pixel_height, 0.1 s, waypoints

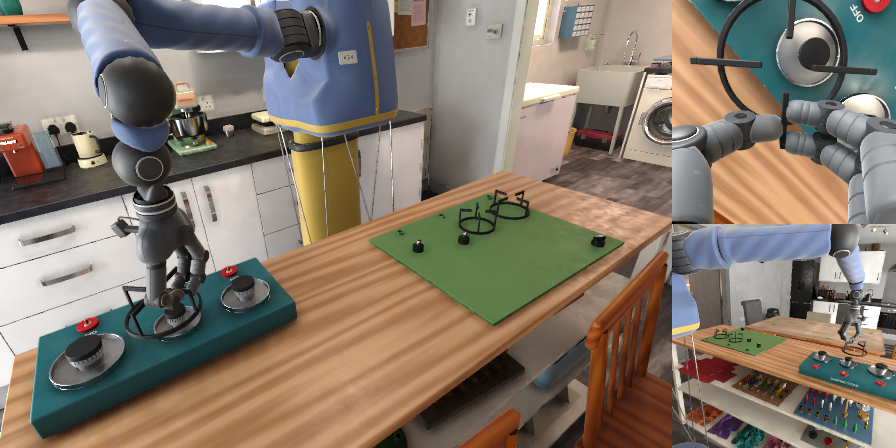R -309 412 538, -7 99 8, 18 -7 98, 0, tips 0 -12 158, 15 10 160, -15 10 159. Base. Camera 584, -3 47 88, 100 7 0

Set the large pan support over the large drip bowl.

R134305171500502502500t500513492i500487491m500490495 B500501500
